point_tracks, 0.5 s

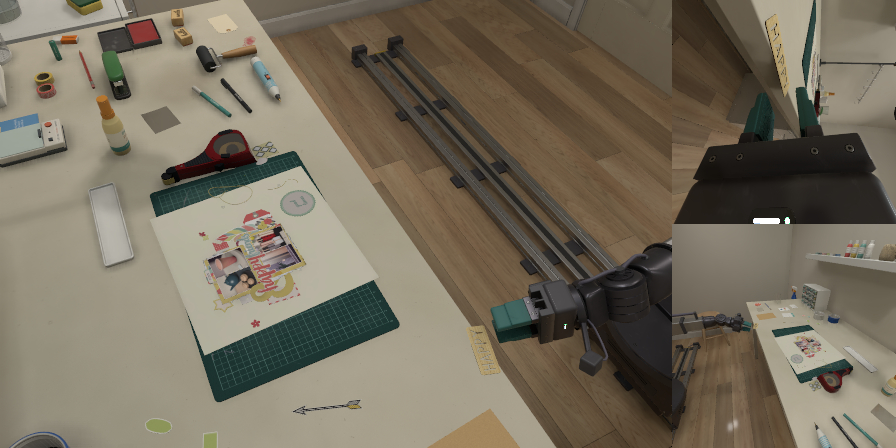R 259 156 841, -96 26 13, -27 -60 -75, 30. Base. Camera 749, 0 -65 -76
0: (579.3, 304.3, 0.825)
1: (501.7, 330.4, 0.859)
2: (500.5, 315.6, 0.822)
base: (0.000, 0.000, 0.000)

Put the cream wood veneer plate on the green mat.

0: (563.6, 304.2, 0.823)
1: (486.7, 331.2, 0.855)
2: (485.3, 316.5, 0.817)
